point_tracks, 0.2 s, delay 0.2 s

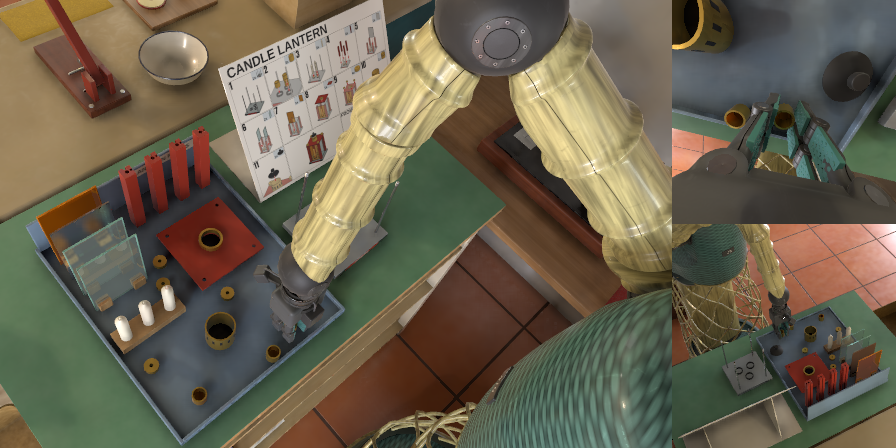R -83 182 1076, -17 51 85, 72 -53 46, 22. Base. Camera 1056, 17 -51 -85
0: (297.1, 295.6, 0.974)
1: (281.1, 328.7, 1.066)
2: (298.4, 314.8, 1.085)
base: (0.000, 0.000, 0.000)

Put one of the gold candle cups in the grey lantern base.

0: (299.8, 288.1, 0.950)
1: (284.4, 321.7, 1.043)
2: (299.6, 309.5, 1.060)
